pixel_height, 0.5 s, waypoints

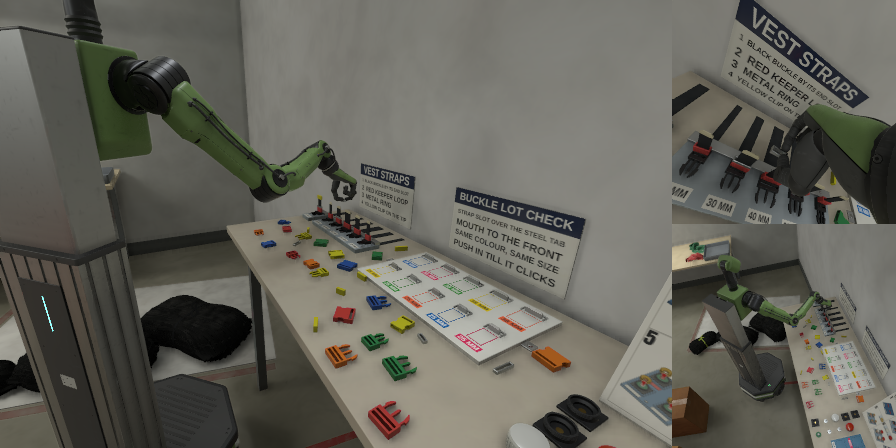R 39 320 1214, 3 100 -1, 93 -3 36, 1, tips 18 34 106, 20 55 108, 7 45 62, -11 43 55. Base. Camera 439, 0 32 95, 100 -1 0

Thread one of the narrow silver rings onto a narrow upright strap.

R344201120500500500499t500507497i501492495m500500500r500500500 B514501547
